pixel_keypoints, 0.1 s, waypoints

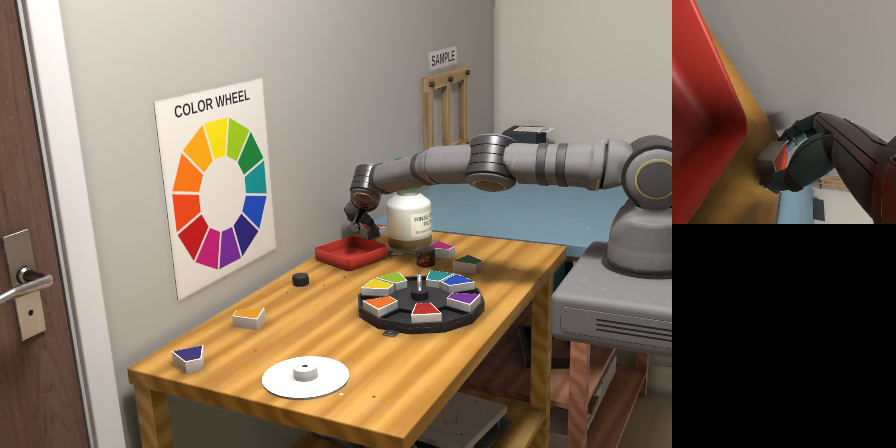R 73 10 1813, 43 64 64, -60 -32 73, 43, tips 13 10 105, 18 65 105, 3 66 105. Base. Camera 552, -6 -96 -29

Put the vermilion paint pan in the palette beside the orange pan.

R509438497537497500524486494t502520497i500488498m500492499 B501500499
